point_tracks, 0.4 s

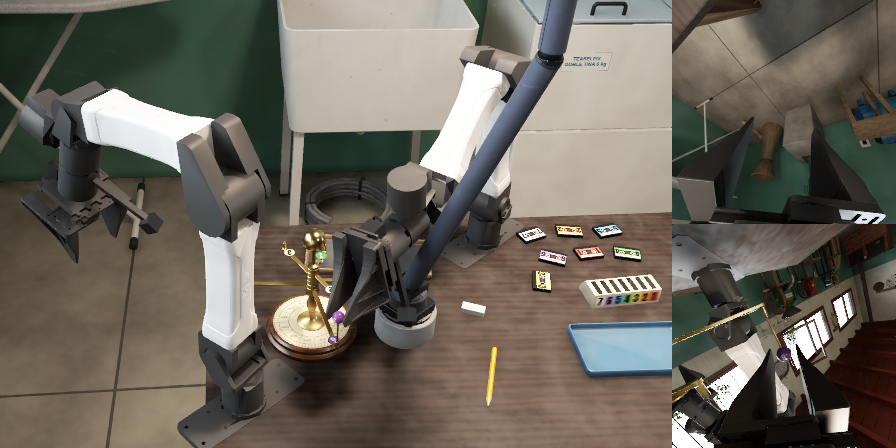R 6 131 1158, -64 55 -54, 74 25 -62, 30. L -372 30 1255, -28 64 72, -58 49 -66, 75. Camera 946, 4 -80 -59
0: (390.1, 265.8, 1.222)
1: (326.4, 309.1, 1.174)
2: (352.5, 320.5, 1.142)
10: (99.4, 190.4, 1.169)
11: (69.5, 258.3, 1.224)
12: (117.0, 227.4, 1.286)

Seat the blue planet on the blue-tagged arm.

0: (389.9, 265.5, 1.222)
1: (326.6, 308.8, 1.172)
2: (353.0, 320.0, 1.141)
10: (99.4, 190.3, 1.169)
11: (69.5, 258.1, 1.224)
12: (117.1, 227.3, 1.286)
